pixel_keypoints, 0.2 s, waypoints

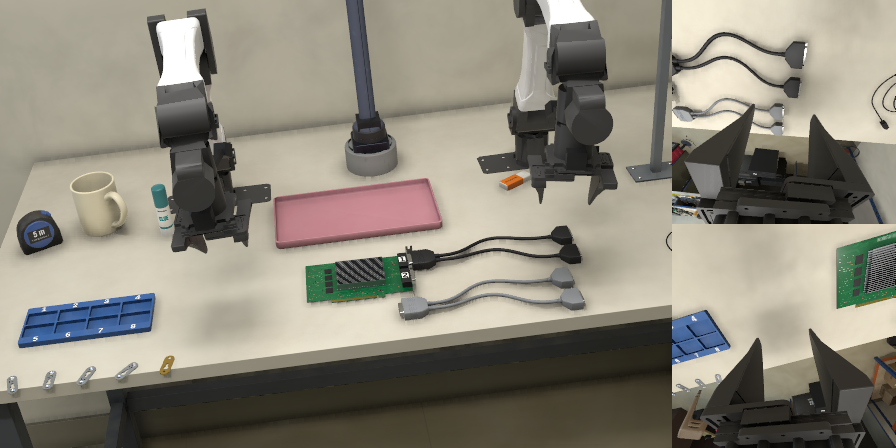R -171 29 1526, 18 83 53, 98 -16 -9, 62. L 358 -43 1546, 3 89 45, 99 3 -11, 72. Camera 916, -10 -85 -52

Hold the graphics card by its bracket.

R389430497389533499436519498 L718349507735466498677451506
